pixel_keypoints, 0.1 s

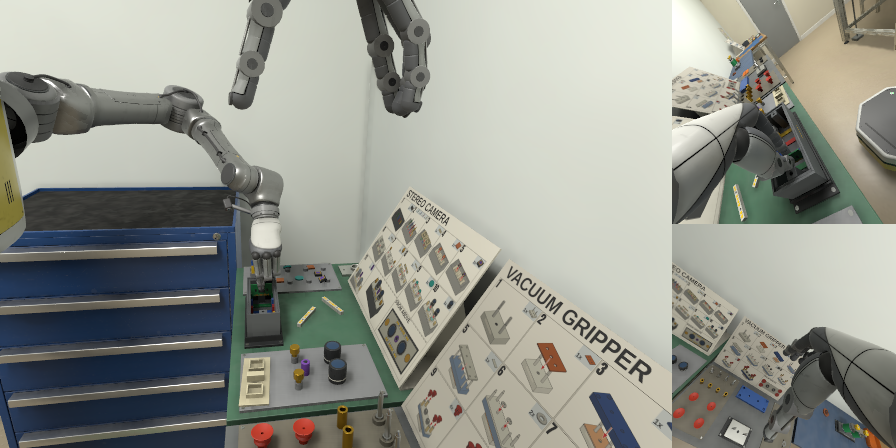R -10 -101 325, -4 95 32, 98 -2 19, 104, tips 9 -10 133, 25 112 135, 7 113 135, -11 113 131. L -170 136 958, -3 95 32, -23 -32 92, 0, tips 17 -43 134, 18 -57 135, 7 -48 71, -11 -45 63. Base. Camera 509, 4 -95 -32

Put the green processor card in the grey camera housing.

R491092501404300500561309500 L424515500t501484495i503517493m500501501r500501501 B500500500
